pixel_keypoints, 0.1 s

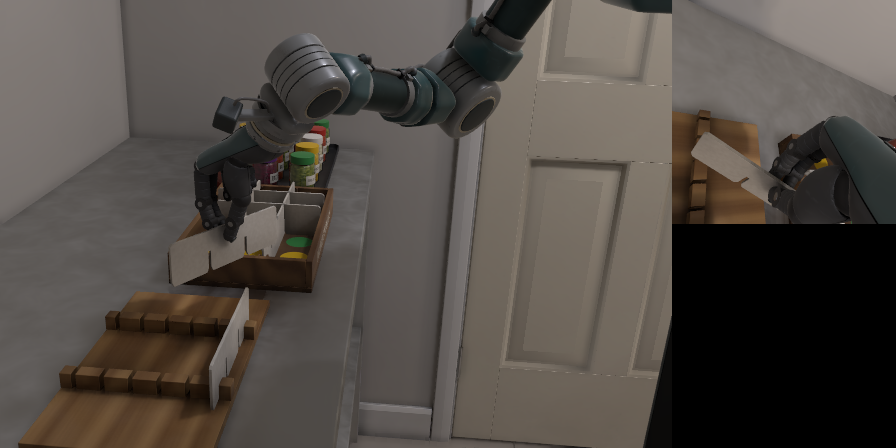R -133 7 874, -5 93 36, -81 -25 53, 0, tips 15 41 124, 24 54 125, 6 53 125, -10 42 57, -22 42 51. Base. Camera 446, 3 -93 -36

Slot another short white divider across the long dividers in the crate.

R394352537400495536390488539t502518493i498491496m499491495r500500500l501500500 B500500500
